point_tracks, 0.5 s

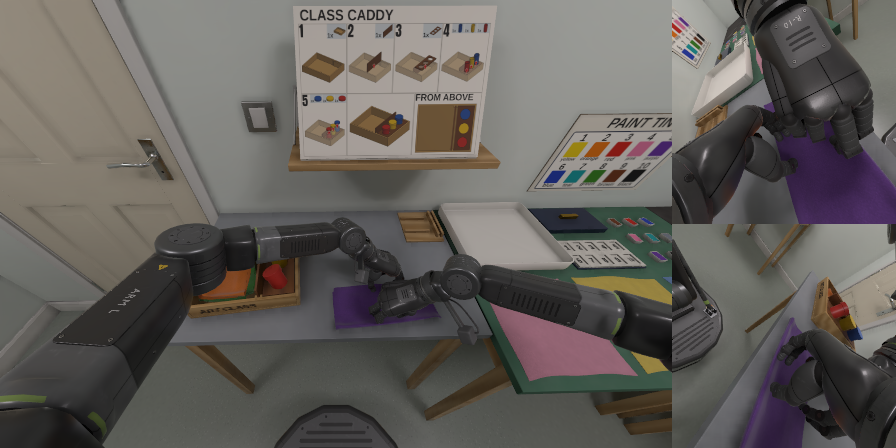R 139 235 599, -2 58 81, -100 7 -7, 36, tips 15 21 124, 24 72 125, 6 72 125, -10 40 66, -21 39 60. L 132 179 657, 1 77 63, -100 6 -6, 36, tips 15 -21 124, 24 -72 125, 6 -72 125, -10 -40 66, -21 -39 59. Base. Head 0 42. Camera 612, 0 -72 -70
0: (400.8, 299.5, 0.501)
1: (399.6, 313.3, 0.601)
2: (378.5, 315.4, 0.597)
3: (0.015, 0.021, 0.124)
4: (0.024, 0.072, 0.125)
5: (0.006, 0.072, 0.125)
6: (-0.010, 0.040, 0.066)
7: (-0.021, 0.039, 0.060)
10: (387.4, 257.8, 0.581)
11: (371.9, 287.4, 0.655)
12: (391.4, 285.8, 0.659)
13: (0.015, -0.021, 0.124)
14: (0.024, -0.072, 0.125)
15: (0.006, -0.072, 0.125)
16: (-0.010, -0.040, 0.066)
17: (-0.021, -0.039, 0.059)
base: (0.000, 0.000, 0.000)
head: (-0.001, 0.732)

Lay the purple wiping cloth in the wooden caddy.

0: (400.0, 300.6, 0.507)
1: (398.9, 314.1, 0.607)
2: (378.0, 316.1, 0.603)
3: (0.015, 0.022, 0.124)
10: (387.3, 259.3, 0.585)
11: (372.0, 288.6, 0.659)
12: (391.2, 287.0, 0.663)
16: (-0.010, -0.040, 0.065)
17: (-0.021, -0.038, 0.059)
